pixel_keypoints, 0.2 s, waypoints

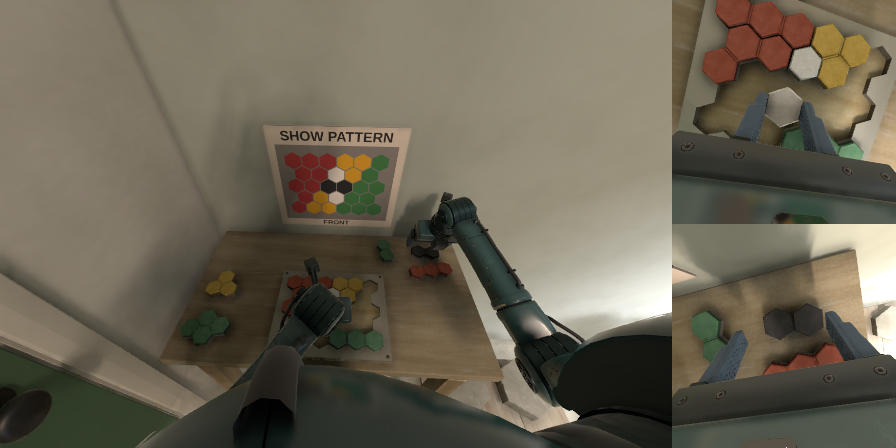R 269 58 727, 2 39 92, 100 4 -4, 92. L -29 202 569, -2 35 94, 100 -1 2, 39. Base. Head -11 44. Camera 606, 0 -72 -69

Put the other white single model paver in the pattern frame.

R605507517572525519610531511 L490636495503636494482634498 B500500500
